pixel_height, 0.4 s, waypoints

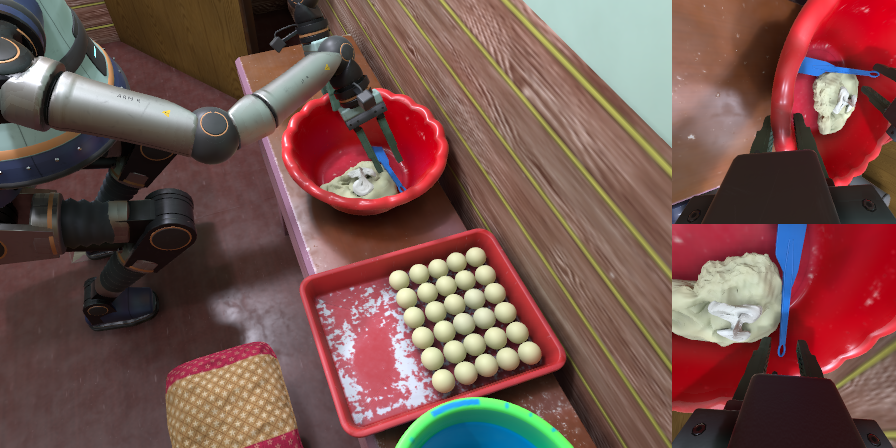R 94 742 690, 44 81 -38, 89 -33 33, 32. L -16 740 859, 25 85 -46, 39 -53 -76, 23. Camera 838, -1 81 59, 100 1 0

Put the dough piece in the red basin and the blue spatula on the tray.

R391161093500500500500 L332103097500500500496
